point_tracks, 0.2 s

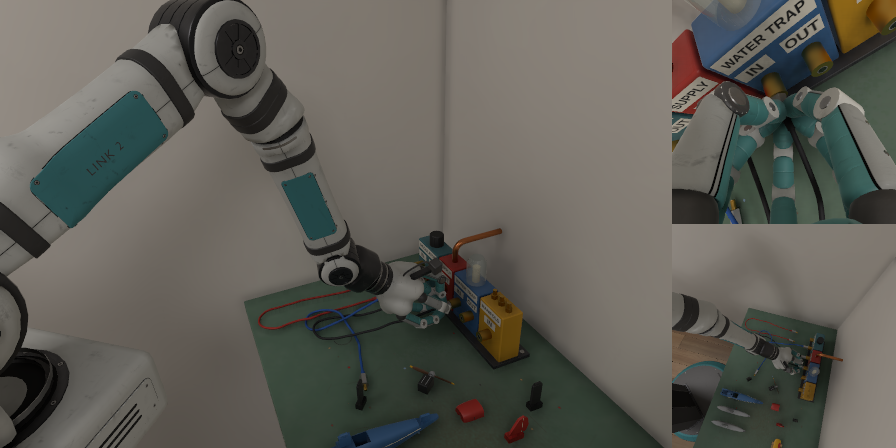R 198 157 940, 78 39 49, -53 82 20, 7, tips 0 -9 140, 11 -3 145, 9 10 145, -8 9 145, -9 -3 145. Base. Camera 662, -9 -87 -48
0: (392.9, 284.2, 0.881)
1: (441.9, 298.8, 0.937)
2: (433.9, 309.9, 0.943)
3: (0.000, -0.009, 0.140)
4: (0.011, -0.003, 0.145)
5: (0.009, 0.010, 0.145)
6: (-0.008, 0.009, 0.145)
7: (-0.009, -0.003, 0.145)
base: (0.000, 0.000, 0.000)

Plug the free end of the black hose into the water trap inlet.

0: (398.3, 282.3, 0.884)
1: (446.9, 296.5, 0.940)
2: (439.8, 306.4, 0.945)
3: (0.000, -0.003, 0.136)
4: (-0.014, 0.005, 0.125)
5: (-0.008, -0.011, 0.126)
6: (0.009, -0.012, 0.126)
7: (0.018, 0.006, 0.124)
